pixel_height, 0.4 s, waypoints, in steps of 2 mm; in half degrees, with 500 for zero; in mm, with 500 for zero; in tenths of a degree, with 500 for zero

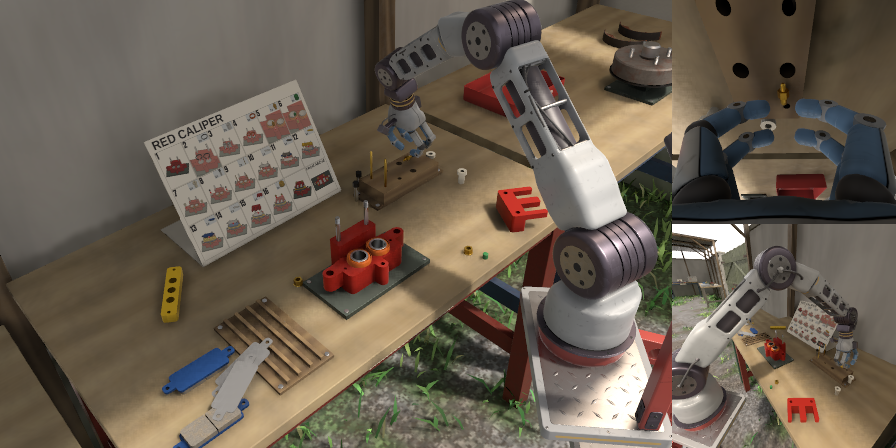R 158 860 1431, 19 97 18, -68 -1 73, 24, tips 18 -21 131, 18 19 131, -18 19 131, -18 -19 130. Base. Camera 1752, -3 61 79, 100 5 0

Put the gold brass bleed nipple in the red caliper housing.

R411151441500500500499t500501500i500501500m500501500r500499500 B500500500
